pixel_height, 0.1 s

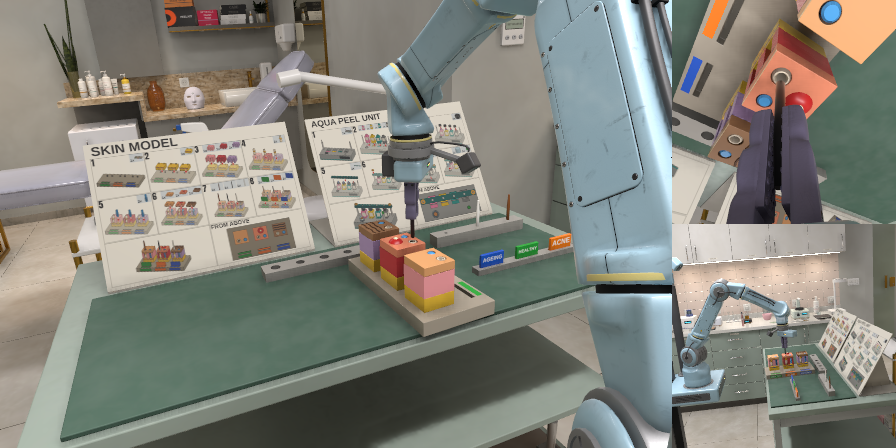R 105 248 719, 0 100 1, -36 1 -93, 5. Camera 409, -2 34 94, 100 7 0

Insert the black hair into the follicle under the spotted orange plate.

R411209161499500500496
